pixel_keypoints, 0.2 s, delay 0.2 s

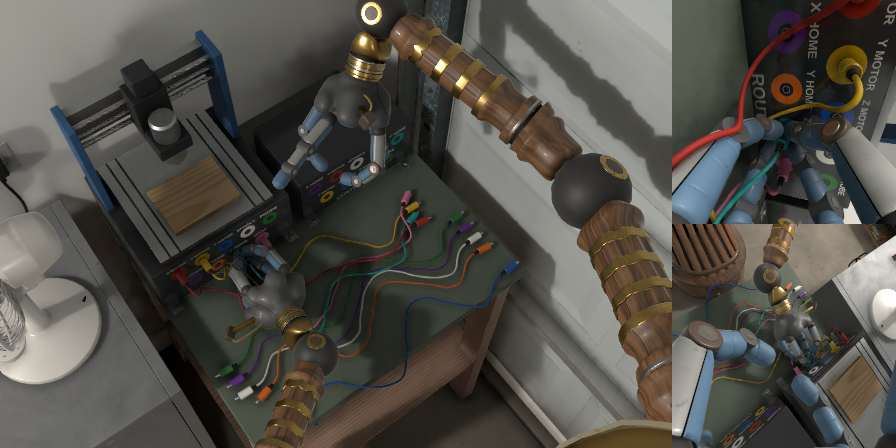R -5 -81 1362, -26 87 43, -77 -46 45, 32, tips 0 -26 163, 146 0 158, 0 26 163, -146 0 157. L -181 69 1627, -51 -58 63, -71 -12 -69, 8, tips 0 13 178, 14 0 178, 1 -14 178, -13 0 179. Base. Camera 2301, -3 -50 -87

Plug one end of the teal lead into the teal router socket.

R515327502509437501483415502t500500500i500500500m500500500r500500500 L435596504402542506410544503t500477485i468500478m500532478r533500477
